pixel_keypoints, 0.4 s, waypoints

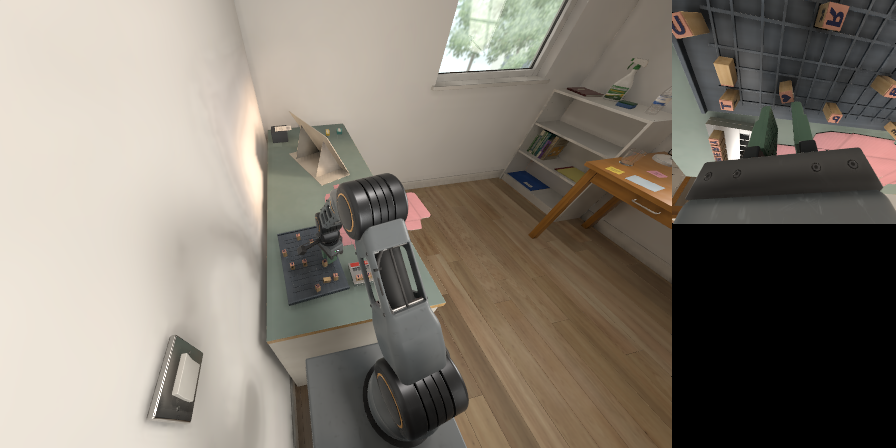R -24 122 841, 0 70 72, -59 -58 56, 21. Base. Head -11 46. Camera 746, 0 -70 -72

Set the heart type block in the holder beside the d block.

R489515505493552504487542504 B500500500 E500500
